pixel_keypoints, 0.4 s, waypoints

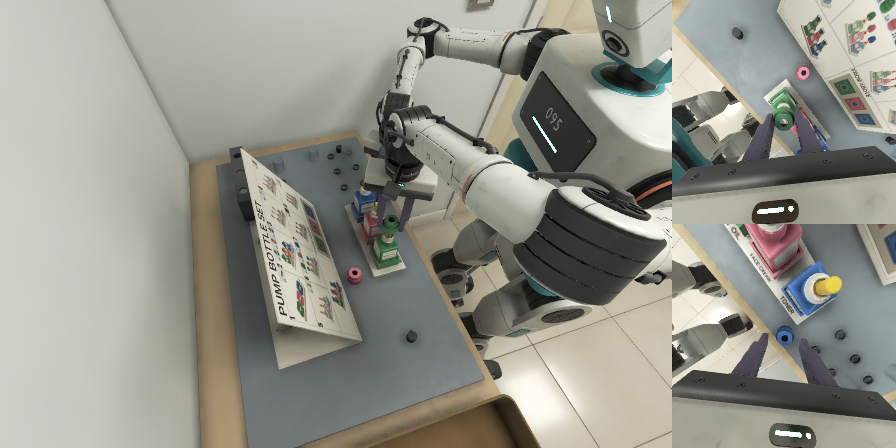R 142 -111 934, 2 59 81, -88 -37 29, 58. L 123 -2 718, 1 59 81, -97 -18 15, 37. Base. Camera 754, -1 -59 -81

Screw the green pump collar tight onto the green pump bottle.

R552395500 L559460542542507535562513537 B500500500
